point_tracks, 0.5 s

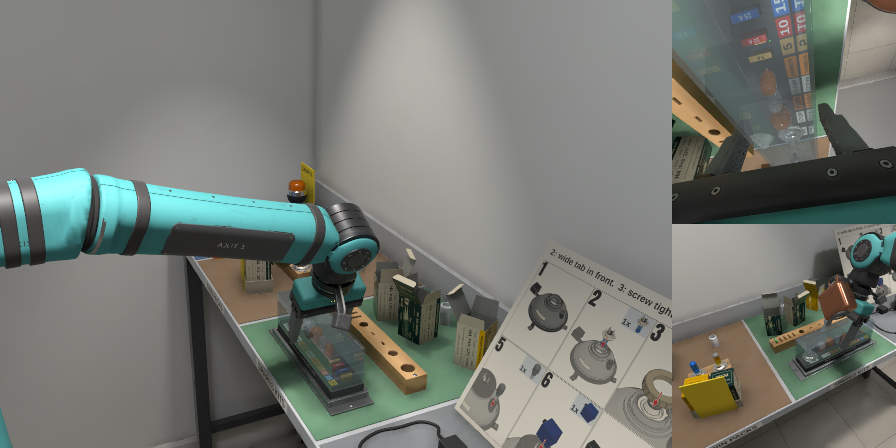R -32 179 1104, -20 70 68, -90 14 -41, 76. Camera 636, 2 -93 -36
0: (330.0, 282.5, 1.022)
1: (341.1, 321.9, 1.124)
2: (290.0, 333.4, 1.084)

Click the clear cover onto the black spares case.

0: (332.9, 251.3, 0.995)
1: (344.0, 294.7, 1.096)
2: (291.7, 305.5, 1.056)
